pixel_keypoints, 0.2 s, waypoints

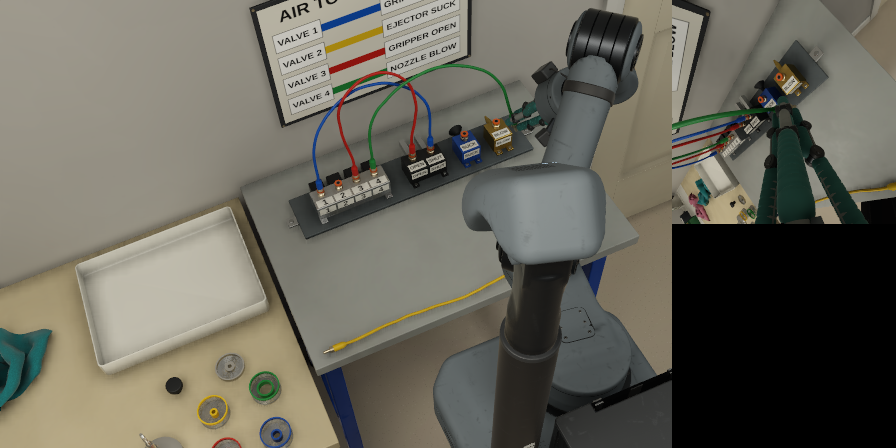R 366 -209 1652, -32 12 94, 92 -18 34, 15. Base. Camera 1403, -13 -57 -81

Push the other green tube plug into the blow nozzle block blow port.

R713327512669338509679336508 B500500500
